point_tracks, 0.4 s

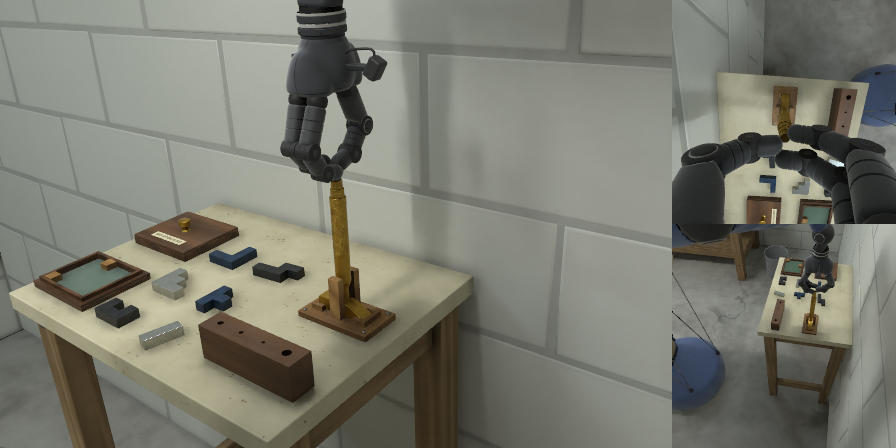R -4 -67 878, 7 91 40, -63 35 -69, 0, tips 0 -13 159, 15 13 161, -15 1 156. Camera 509, -7 -91 -40
0: (325.3, 80.8, 0.830)
1: (336.8, 169.6, 0.885)
2: (327.2, 174.1, 0.871)
3: (0.000, -0.013, 0.159)
4: (0.015, 0.013, 0.161)
5: (-0.015, 0.001, 0.156)

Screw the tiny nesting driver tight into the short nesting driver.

0: (329.4, 81.2, 0.833)
1: (343.2, 171.3, 0.881)
2: (328.2, 172.8, 0.880)
3: (0.000, -0.001, 0.151)
4: (0.015, -0.003, 0.153)
5: (-0.015, 0.000, 0.155)
